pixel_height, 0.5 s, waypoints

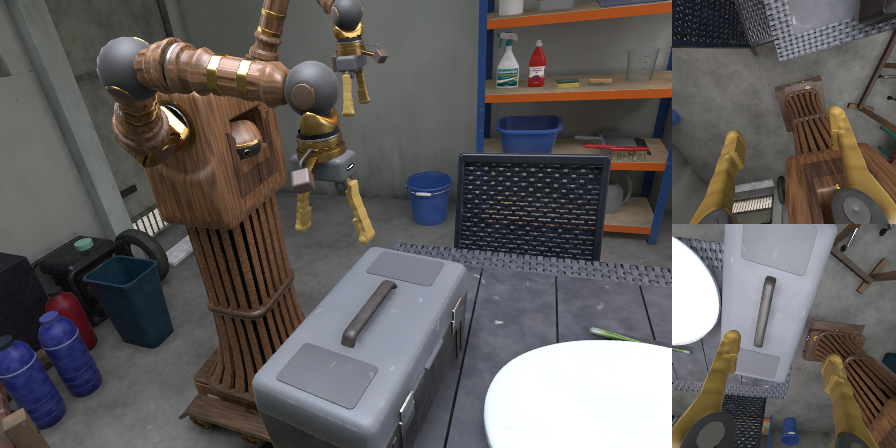R -46 325 598, 0 100 -1, -85 1 52, 100. L 17 266 1117, 0 100 1, -38 0 -92, 100. Camera 658, -6 47 88, 99 13 0

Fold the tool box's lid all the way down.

R331225337500500500500 L356104392500500500500
